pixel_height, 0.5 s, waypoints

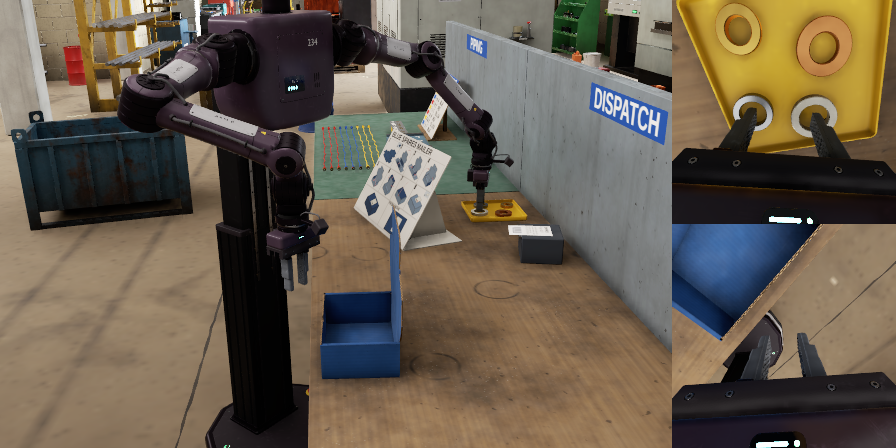R -107 608 1346, 0 100 0, -66 0 -75, 30. L 455 730 2202, 0 100 0, -26 0 -97, 62. Base. Camera 759, -1 34 94, 100 4 0

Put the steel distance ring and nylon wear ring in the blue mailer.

R295281152500500500500 L479205019500500500500 B500500500
